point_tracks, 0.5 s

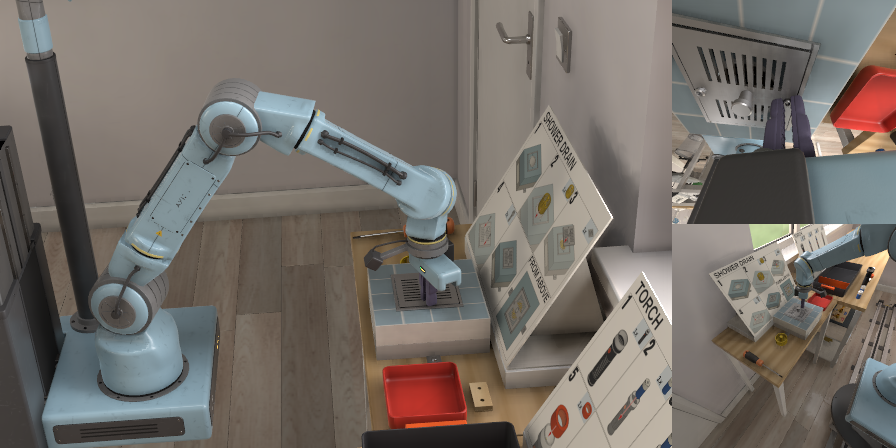R 154 118 1791, 6 87 50, 42 43 -80, 7. Base. Camera 1078, -5 -87 -49
0: (425.7, 231.6, 1.731)
1: (422.7, 289.3, 1.802)
2: (430.7, 297.2, 1.780)
base: (0.000, 0.000, 0.000)

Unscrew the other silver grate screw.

0: (424.4, 232.7, 1.728)
1: (419.4, 294.8, 1.788)
2: (431.4, 294.7, 1.786)
